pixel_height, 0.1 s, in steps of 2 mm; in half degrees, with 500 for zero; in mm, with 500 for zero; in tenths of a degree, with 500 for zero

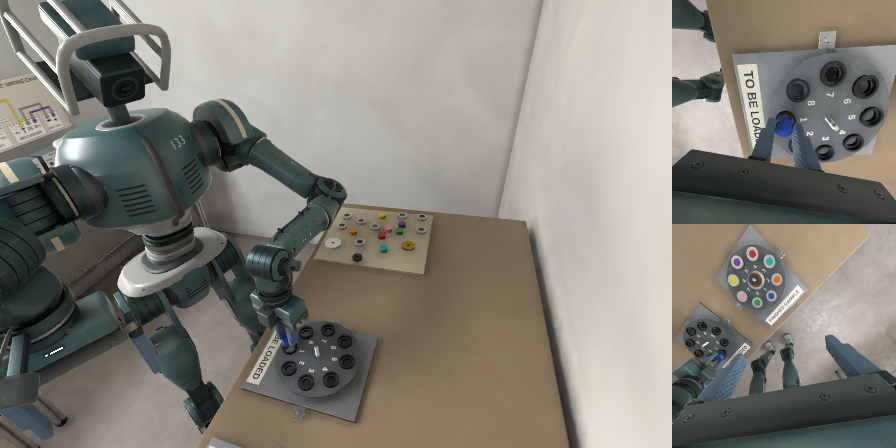R -318 377 229, 0 100 0, -78 0 -62, 110. L -160 611 480, 0 100 0, 82 0 -57, 24. Base. Camera 1542, -5 56 82, 100 9 0

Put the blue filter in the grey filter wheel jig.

R100391582 L287337464500500500494 B500500500
